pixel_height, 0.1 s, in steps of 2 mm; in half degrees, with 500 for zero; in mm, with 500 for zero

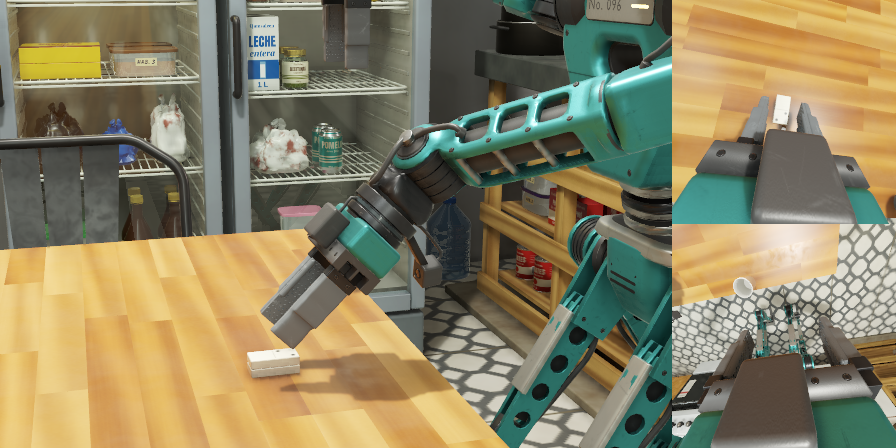R 12 106 1253, 0 100 0, -26 0 97, 94. L -51 328 877, -68 71 -18, -26 0 96, 42. Camera 1129, 0 25 97, 100 0 0

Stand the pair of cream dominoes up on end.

R344055511 L280336393500500500501
